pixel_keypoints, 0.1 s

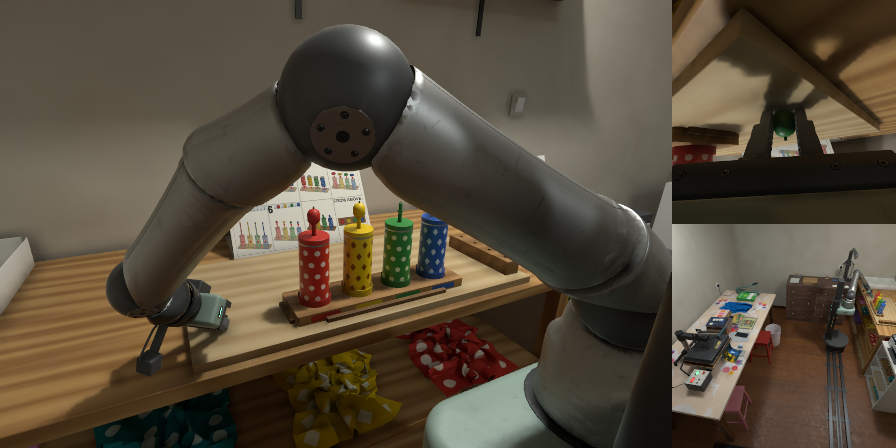R -217 176 667, 13 44 89, -98 -7 18, 22. Base. Camera 419, 1 -95 -33

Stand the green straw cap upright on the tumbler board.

R347621502394648499365642503 B500500500
